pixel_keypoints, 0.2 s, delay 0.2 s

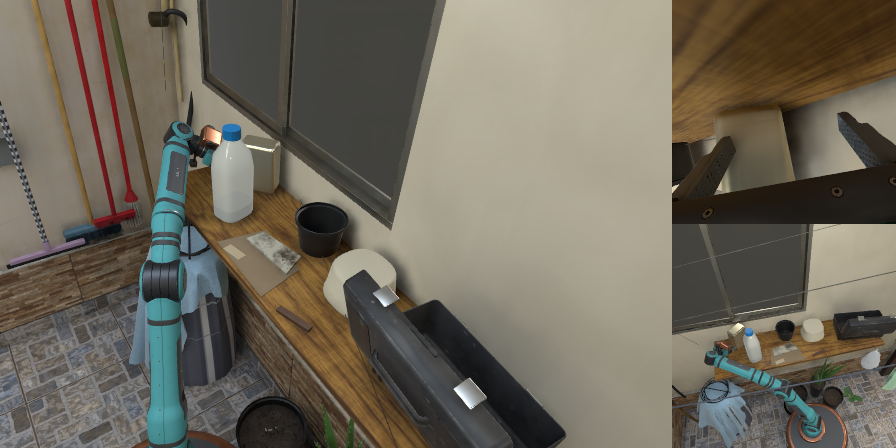R -370 -214 1691, 79 40 46, -14 -61 78, 110. Camera 2133, 11 -79 -60

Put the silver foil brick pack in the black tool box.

R365377489394411482398385484
